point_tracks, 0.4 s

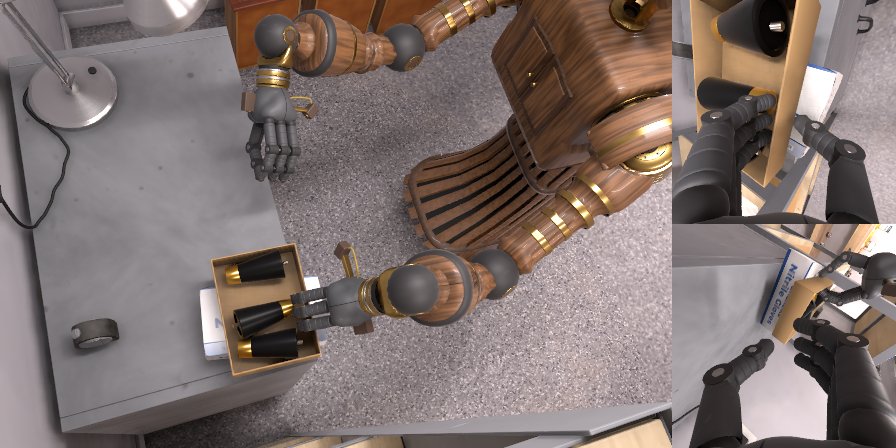R -124 -94 1068, -9 99 11, 65 14 -75, 21, tips 0 -20 145, 23 19 146, 0 19 146, -23 18 146. L -44 147 1038, -67 22 71, 71 -9 70, 23, tips 0 20 145, 23 -18 147, 0 -20 146, -23 -17 146. Camera 2020, 14 -33 -93
0: (270.4, 102.0, 1.055)
1: (259.1, 169.4, 1.084)
2: (272.0, 171.1, 1.053)
3: (0.000, -0.020, 0.145)
4: (0.023, 0.019, 0.146)
5: (0.000, 0.019, 0.146)
6: (-0.023, 0.018, 0.146)
10: (357.9, 298.9, 0.952)
11: (318.9, 305.8, 1.053)
12: (300.5, 310.4, 1.023)
13: (0.000, 0.020, 0.145)
14: (0.023, -0.018, 0.147)
15: (0.000, -0.020, 0.146)
16: (-0.023, -0.017, 0.146)

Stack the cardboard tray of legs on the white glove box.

0: (270.4, 102.1, 1.055)
1: (259.1, 169.5, 1.084)
2: (272.0, 171.1, 1.053)
4: (0.023, 0.019, 0.147)
10: (361.5, 296.2, 0.935)
11: (321.4, 303.5, 1.035)
12: (303.0, 308.0, 1.006)
13: (0.000, 0.021, 0.144)
14: (0.023, -0.018, 0.146)
15: (0.000, -0.019, 0.147)
16: (-0.023, -0.018, 0.146)
